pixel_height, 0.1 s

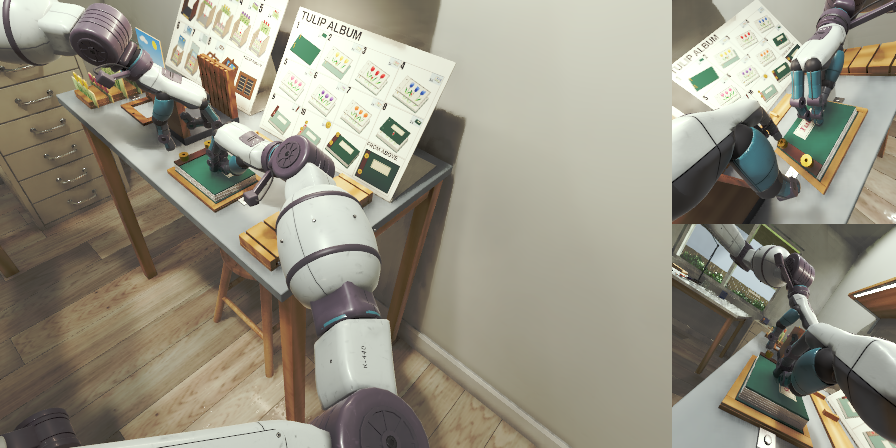R -207 533 713, -42 81 40, -59 -58 56, 0, tips 23 62 150, 35 69 156, 9 67 156. L -288 519 787, 0 100 0, -96 0 -29, 50, tips 22 -11 153, 20 -109 154, 9 -54 92. Base. Camera 578, 4 69 72, 100 -6 0

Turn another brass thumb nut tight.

R223169037499500500500t499495502i498493497m499494497 L188144057500501500498t500500501i502504500m500500500 B500500500
